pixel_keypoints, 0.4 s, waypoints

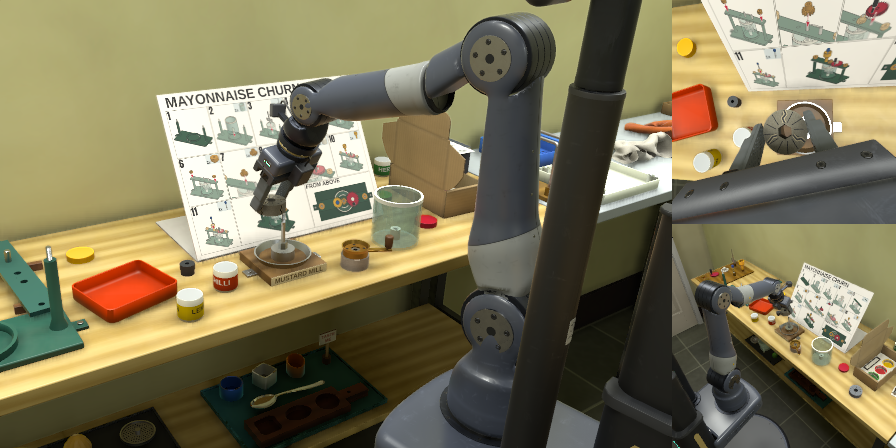R -120 -45 1252, -40 66 63, 64 -29 71, 52. Camera 625, 5 -91 -42

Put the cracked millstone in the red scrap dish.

R380412447343501439365481443
